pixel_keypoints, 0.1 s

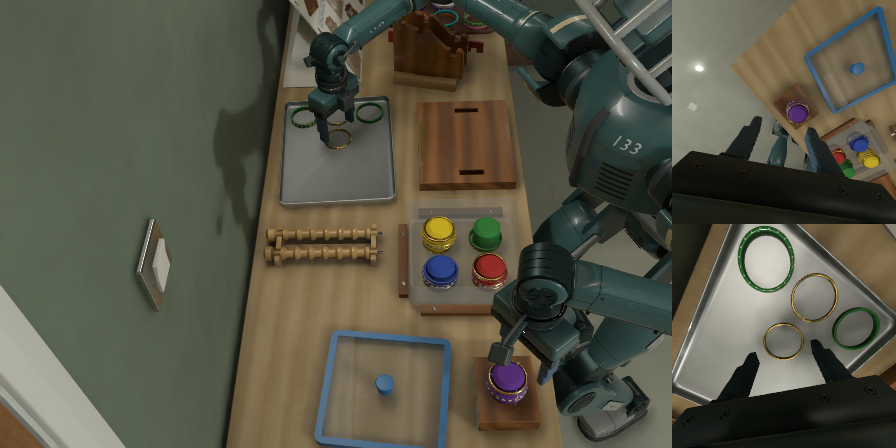R 2 -217 1669, 8 63 77, 67 -61 43, 72. L 268 189 1057, 9 62 78, -59 -60 55, 60. Base. Camera 1209, -8 -62 -78

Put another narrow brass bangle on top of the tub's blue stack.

R496292501486370501514336501 L697631500 B500500500
